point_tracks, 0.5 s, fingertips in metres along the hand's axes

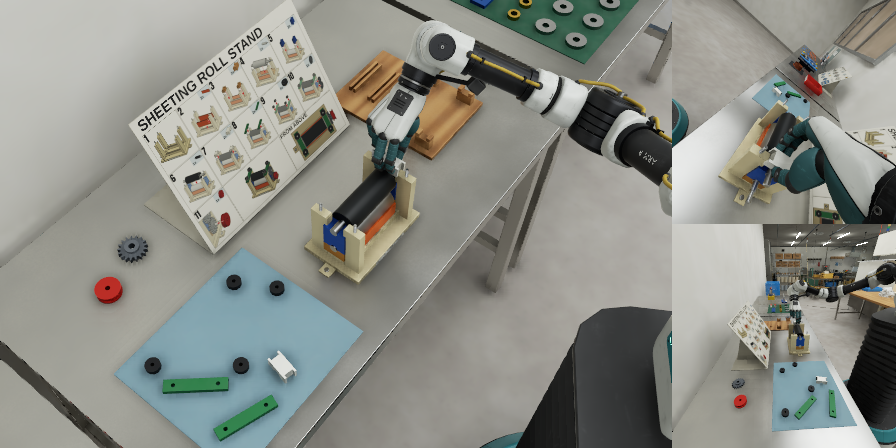R 105 -116 1410, -7 66 75, -60 57 -56, 20, tips 15 30 125, 24 65 125, 6 65 125, -10 43 56, -22 42 50. Base. Camera 1233, 0 -57 -82
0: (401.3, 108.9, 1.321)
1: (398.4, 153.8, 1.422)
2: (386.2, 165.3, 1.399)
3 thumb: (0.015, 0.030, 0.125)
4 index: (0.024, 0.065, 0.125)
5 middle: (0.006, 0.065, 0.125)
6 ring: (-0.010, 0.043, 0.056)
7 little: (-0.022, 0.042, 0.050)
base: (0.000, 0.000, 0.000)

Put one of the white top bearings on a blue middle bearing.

0: (395.2, 115.0, 1.313)
1: (395.6, 156.2, 1.416)
2: (387.7, 164.8, 1.405)
3 thumb: (0.016, 0.045, 0.120)
4 index: (0.023, 0.058, 0.124)
5 middle: (0.006, 0.057, 0.123)
6 ring: (-0.011, 0.044, 0.055)
